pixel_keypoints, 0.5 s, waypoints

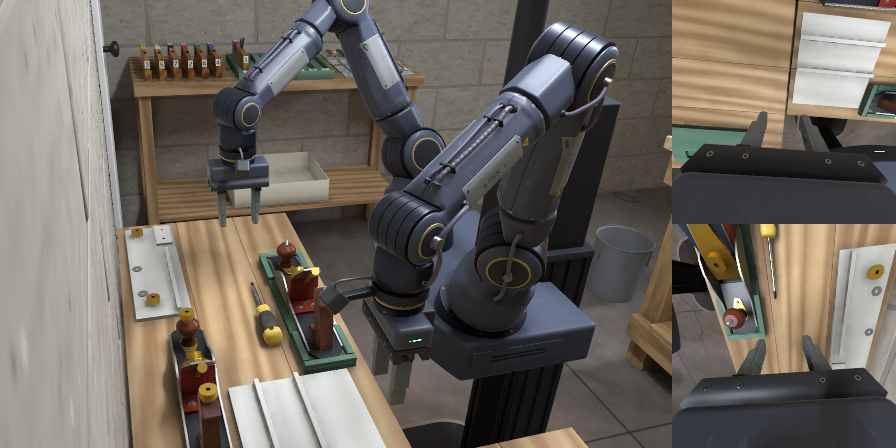R -191 -11 1334, -5 88 47, -95 10 -30, 52. L 67 201 872, -6 88 47, -30 -47 83, 47. Base. Camera 1612, 6 -88 -47

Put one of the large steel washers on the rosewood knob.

R345423508357504504339507512 L561616500 B500500501
